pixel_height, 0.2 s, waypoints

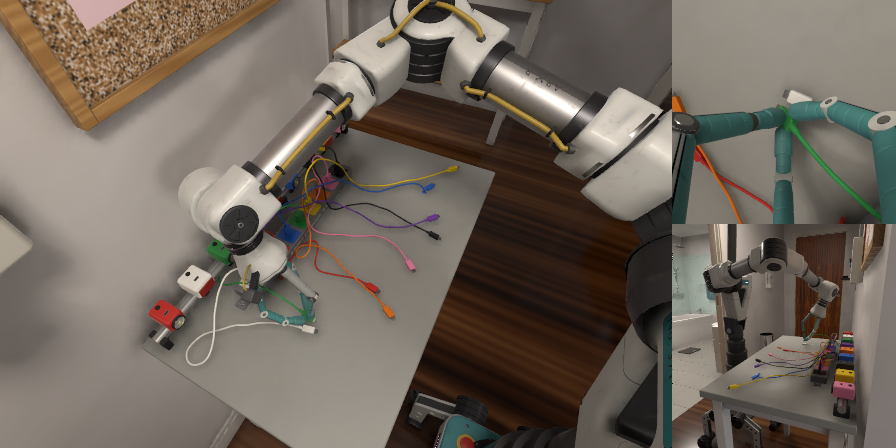R -80 636 290, 36 92 -17, -83 40 40, 6, tips 0 -5 198, 10 5 199, -10 5 199. Base. Camera 681, -3 79 62, 100 4 0

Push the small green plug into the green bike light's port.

R300304051510502522494t500505498i482496494m517496494 B500500500
